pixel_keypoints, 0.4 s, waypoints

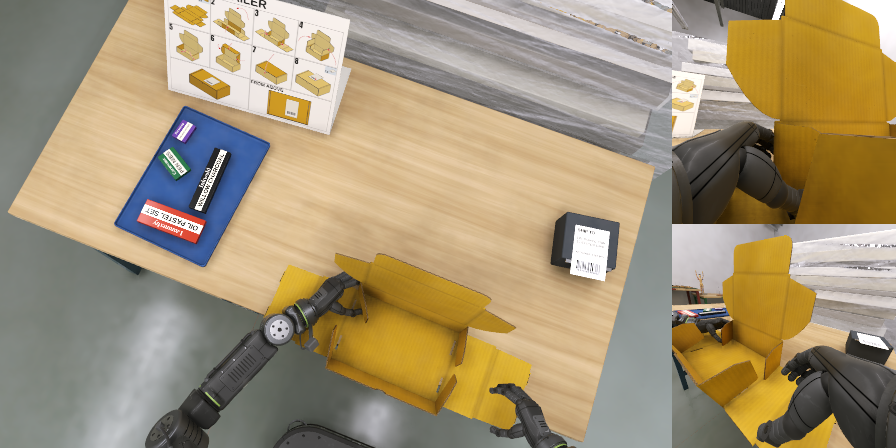R 321 375 1219, -59 8 80, 7 -99 15, 63, tips 13 1 104, 17 77 105, 3 77 105, -10 78 102, -23 79 90. L 56 164 1349, 84 15 52, -30 93 21, 59, tips 18 -8 105, 18 -79 105, 3 -81 105, -11 -81 102, -23 -82 89. Base. Camera 2165, 1 -28 -96

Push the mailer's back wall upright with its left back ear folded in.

R733823534671826519683762525t500500500m500500500r500500500l500500500 L479602504519635506530581503t480513496i500501500m500500500r500500500l500500500 B500500500
